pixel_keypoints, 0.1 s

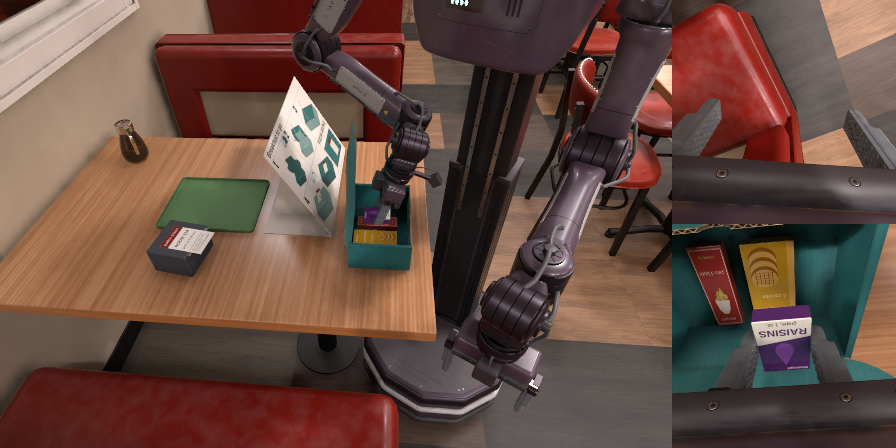R 107 -27 1050, -25 68 68, -9 69 -72, 44. L 237 257 687, 4 72 69, 81 38 -44, 110. Base. Camera 835, -4 -72 -69

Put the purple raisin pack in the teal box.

R559424509542468507541490513 L661676501684767501607703500 B500500500
